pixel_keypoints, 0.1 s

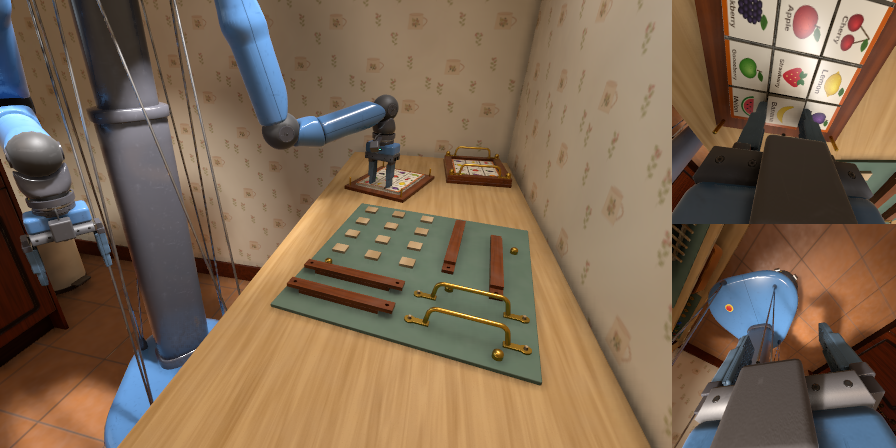R -502 84 719, -1 90 44, -77 28 -57, 94. L 141 -135 1174, -1 90 44, 83 25 -49, 47. Base. Camera 1233, 0 -90 -44

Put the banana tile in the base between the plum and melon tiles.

R221479500 L546379500555439497532431503 B500500500
